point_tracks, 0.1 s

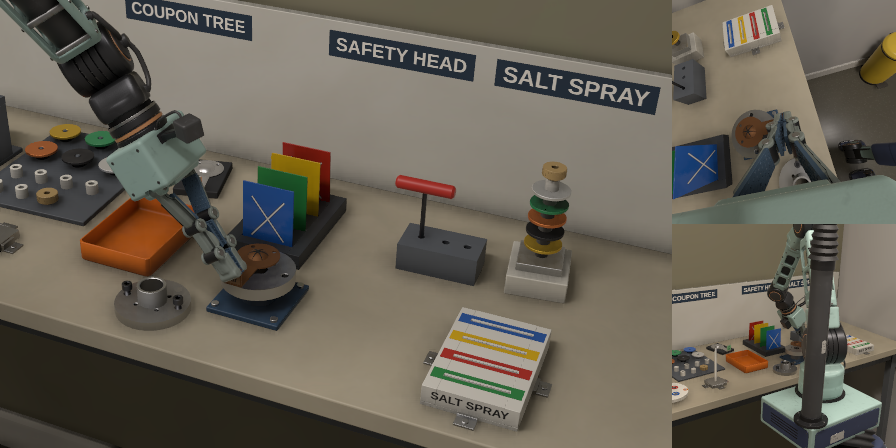R -129 46 1223, 51 82 25, -38 47 -80, 1. Base. Camera 775, 3 -86 -52
0: (171.6, 177.6, 1.193)
1: (230.7, 257.4, 1.231)
2: (222.7, 266.2, 1.215)
base: (0.000, 0.000, 0.000)

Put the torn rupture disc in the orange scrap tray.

0: (171.1, 174.2, 1.191)
1: (230.1, 254.4, 1.230)
2: (222.4, 262.8, 1.214)
